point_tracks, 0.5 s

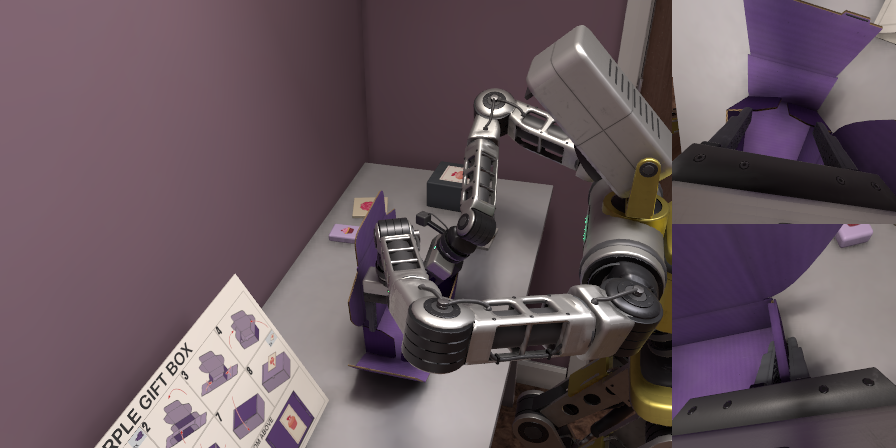R 170 120 1482, -51 54 67, 33 -60 73, 13. L 116 195 1285, 8 83 55, -94 -11 31, 85. Base. Camera 960, -7 -83 -55
0: (447.5, 249.7, 1.402)
1: (411.3, 283.2, 1.470)
2: (415.0, 273.2, 1.495)
10: (394.6, 276.4, 1.219)
11: (369.8, 322.5, 1.301)
12: (424.2, 331.3, 1.268)
base: (0.000, 0.000, 0.000)

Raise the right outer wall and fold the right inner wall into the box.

0: (448.5, 251.2, 1.405)
1: (410.9, 283.9, 1.471)
2: (414.5, 274.4, 1.495)
10: (395.9, 285.4, 1.228)
11: (371.6, 330.6, 1.310)
12: (425.5, 339.6, 1.277)
